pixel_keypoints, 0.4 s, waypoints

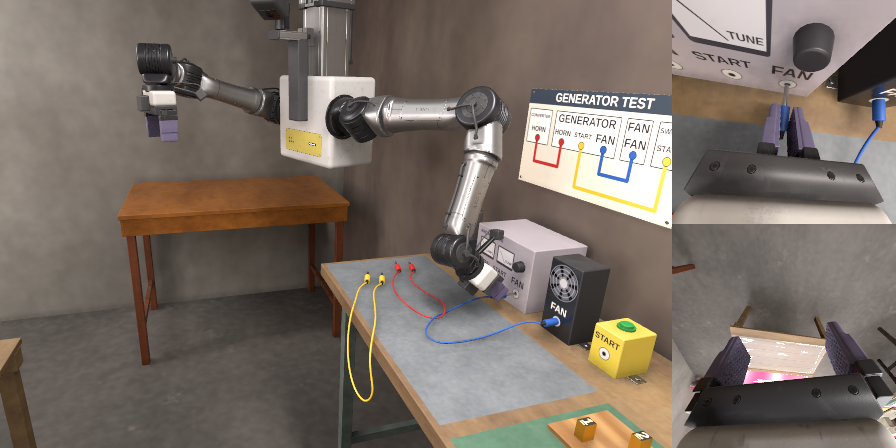R -428 -221 1134, -2 95 31, 61 26 -75, 94. L 381 157 1089, 71 57 41, 29 30 -91, 13. Base. Camera 527, 2 -95 -31

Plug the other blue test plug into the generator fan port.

L631557502664600507659594497 B500500500
